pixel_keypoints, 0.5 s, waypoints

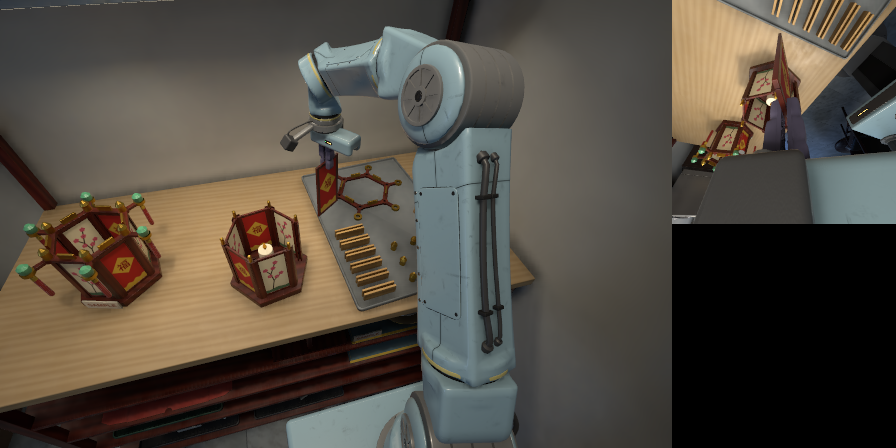R -22 -140 729, 0 70 72, 79 44 -42, 4. Base. Camera 748, 0 -69 -72

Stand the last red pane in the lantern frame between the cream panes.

R450319366452403379460406388
